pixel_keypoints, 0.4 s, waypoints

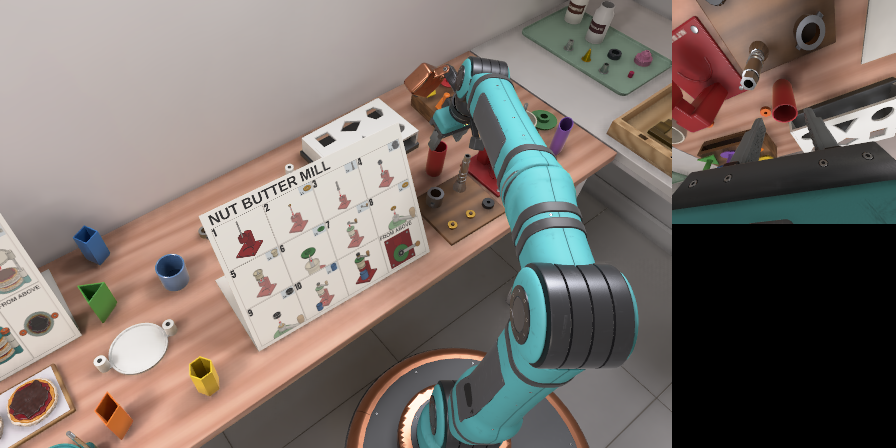R 247 -190 1252, -13 35 93, -90 35 -26, 55. Base. Camera 1006, 0 -60 -80

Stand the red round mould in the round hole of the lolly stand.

R617350544613382540586398540 B500500500
